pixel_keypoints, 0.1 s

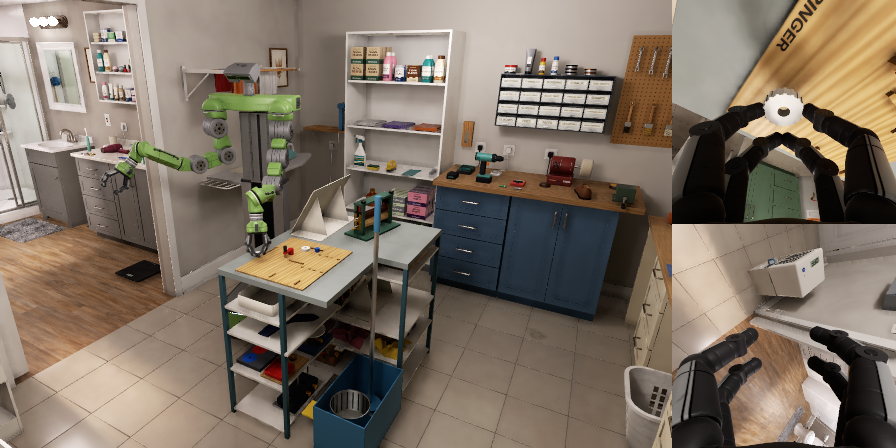R -1144 -182 2251, -56 81 -16, -55 -51 -66, 53, tips 19 -34 146, 18 35 146, -18 35 146, -18 -34 146. L -351 131 2004, 3 99 10, 99 -5 14, 36, tips 19 25 146, 18 -27 146, -18 -8 147, -18 4 147. Base. Camera 896, 1 -94 -35

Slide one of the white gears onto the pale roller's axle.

R290417500283452502268438498t500500500i500500500m500500500r500500500 L421500498426539498418539499t500495499i500508498m500510496r500489495 B500500500
